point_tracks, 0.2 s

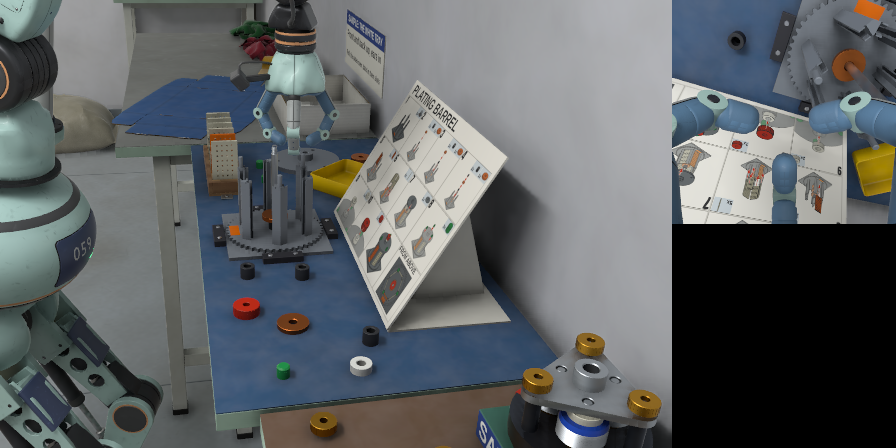R -62 -117 1106, -3 90 43, 0 -43 90, 37, tips 0 -26 133, 23 13 133, -23 14 133. Base. Camera 556, 3 -90 -43
0: (294.6, 69.0, 1.054)
1: (293.5, 153.1, 1.080)
2: (295.4, 140.6, 1.132)
3: (0.000, -0.026, 0.133)
4: (0.023, 0.013, 0.133)
5: (-0.023, 0.014, 0.133)
base: (0.000, 0.000, 0.000)

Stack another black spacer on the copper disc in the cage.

0: (298.2, 102.1, 1.041)
1: (298.3, 186.5, 1.066)
2: (297.7, 172.7, 1.117)
